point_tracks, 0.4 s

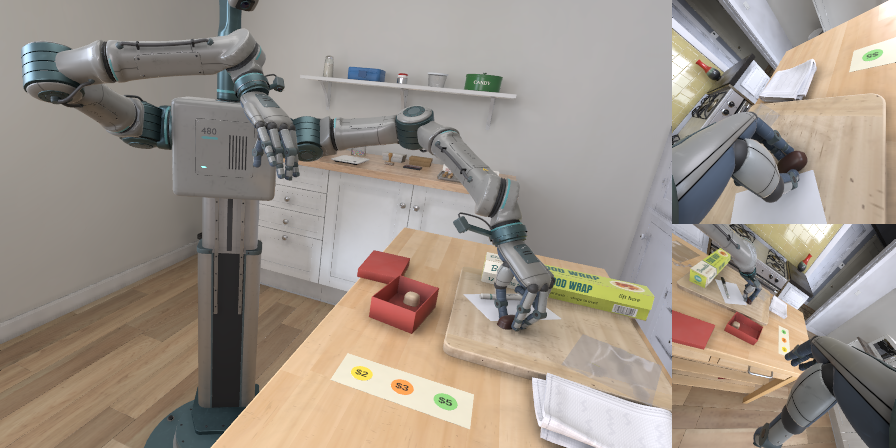R -116 -109 774, -10 95 30, 69 29 -66, 93, tips 15 -10 122, 21 103 119, 4 105 123, -13 105 119, -28 101 98. L 315 167 731, -10 95 30, -46 -32 83, 20, tips 15 -29 122, 24 -63 123, 7 -64 123, -8 -30 73, -17 -31 64. Camera 382, 10 -95 -30
0: (277.2, 99.2, 0.737)
1: (256.8, 159.9, 0.811)
2: (292.3, 171.4, 0.736)
3: (0.015, -0.010, 0.122)
4: (0.021, 0.103, 0.119)
5: (0.004, 0.105, 0.123)
6: (-0.013, 0.105, 0.119)
7: (-0.028, 0.101, 0.098)
10: (528.5, 254.8, 0.694)
11: (503.0, 311.6, 0.747)
12: (521.3, 322.9, 0.714)
13: (0.015, -0.029, 0.122)
14: (0.024, -0.063, 0.123)
15: (0.007, -0.064, 0.123)
16: (-0.008, -0.030, 0.073)
17: (-0.017, -0.031, 0.064)

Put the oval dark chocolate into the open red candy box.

0: (277.3, 99.2, 0.737)
1: (256.8, 159.9, 0.811)
2: (292.4, 171.4, 0.736)
10: (530.7, 234.6, 0.685)
11: (508.4, 295.4, 0.732)
12: (519.4, 302.2, 0.710)
13: (0.016, -0.036, 0.120)
14: (0.024, -0.060, 0.123)
15: (0.006, -0.060, 0.122)
16: (-0.008, -0.029, 0.069)
17: (-0.016, -0.031, 0.062)
